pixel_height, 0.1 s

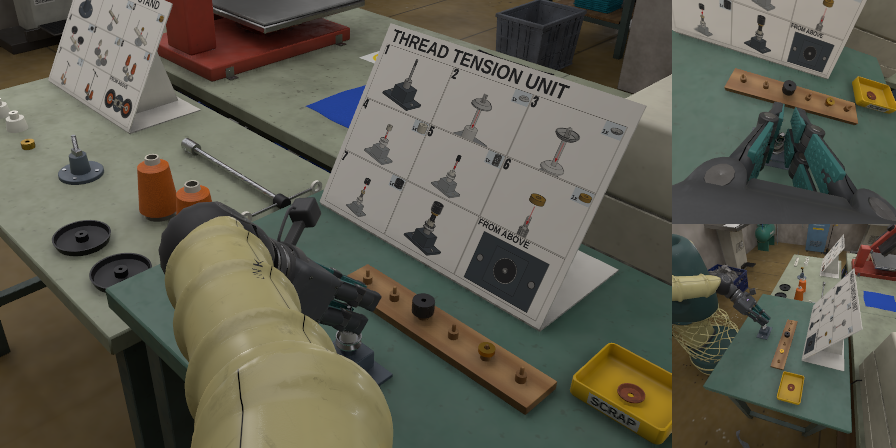R 18 525 644, 56 66 49, 66 0 -75, 13. Camera 620, 0 54 84, 100 0 0

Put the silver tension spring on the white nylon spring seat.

R352304095500500500519
